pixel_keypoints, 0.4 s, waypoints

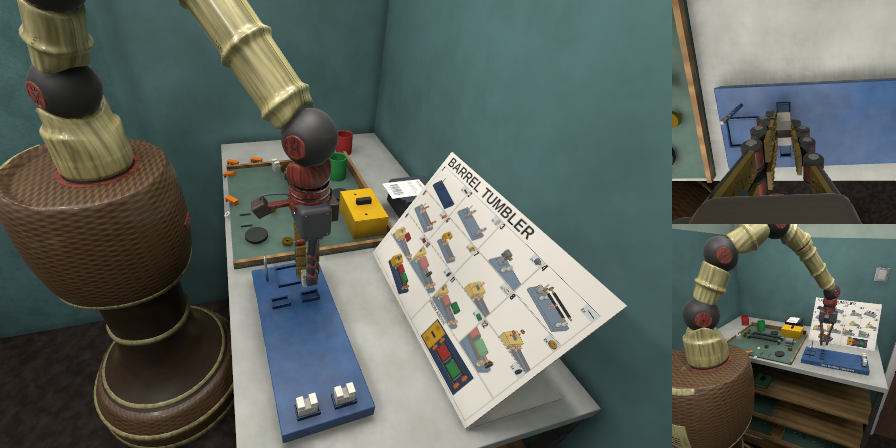R -51 92 685, -5 78 62, 30 60 -74, 15. Base. Camera 604, 4 -78 -62

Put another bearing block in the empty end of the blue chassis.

R473510521472574514474588523 B500500500
